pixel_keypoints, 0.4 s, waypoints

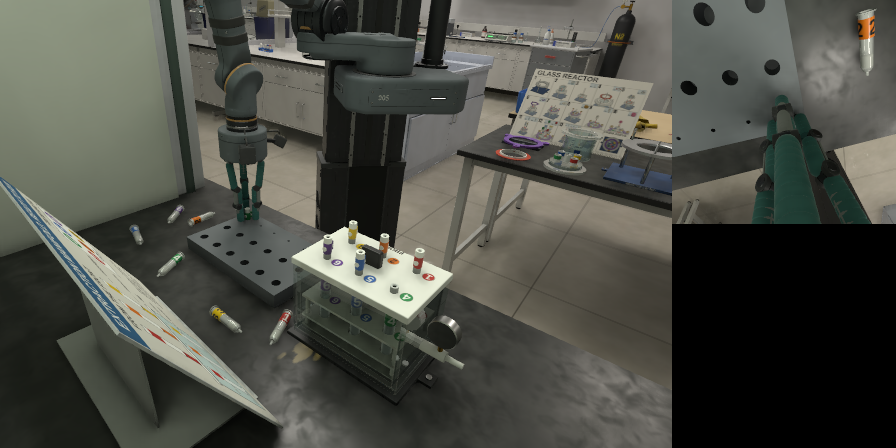R -205 -26 943, -5 88 48, -98 -14 15, 23. Camera 485, 5 -88 -48

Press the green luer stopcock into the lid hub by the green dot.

R408409500415483502407481498
